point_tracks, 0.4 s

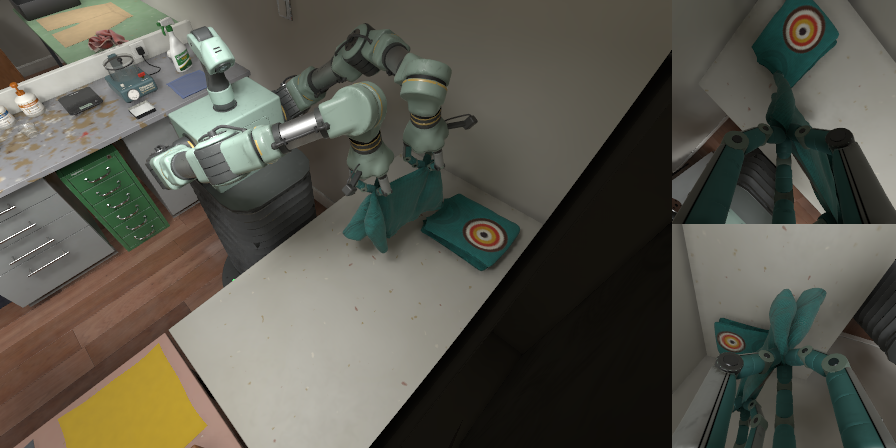R 92 -82 793, 22 48 85, -51 -68 53, 2, tips 0 -10 143, 7 5 142, -7 5 142. L 213 -143 829, 22 46 86, 52 69 -50, 0, tips 0 12 144, 4 -4 141, -6 -3 143. Base. Camera 901, -6 -62 -78
0: (367.9, 152.4, 0.692)
1: (378.2, 190.0, 0.788)
2: (372.8, 184.1, 0.799)
3: (0.000, -0.010, 0.143)
4: (0.007, 0.005, 0.142)
5: (-0.007, 0.005, 0.142)
10: (424.5, 127.7, 0.726)
11: (427.3, 165.2, 0.824)
12: (421.9, 160.1, 0.834)
13: (0.000, 0.012, 0.144)
14: (0.004, -0.004, 0.141)
15: (-0.006, -0.003, 0.143)
base: (0.000, 0.000, 0.000)

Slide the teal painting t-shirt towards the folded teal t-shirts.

0: (365.7, 153.2, 0.689)
1: (379.3, 193.7, 0.779)
2: (368.5, 181.8, 0.802)
3: (0.000, 0.013, 0.128)
4: (-0.020, -0.011, 0.118)
5: (0.020, -0.011, 0.118)
10: (422.6, 128.1, 0.723)
11: (429.3, 168.8, 0.815)
12: (417.1, 157.4, 0.838)
13: (0.000, -0.012, 0.128)
14: (-0.021, 0.012, 0.118)
15: (0.022, 0.012, 0.117)
base: (0.000, -0.001, -0.001)
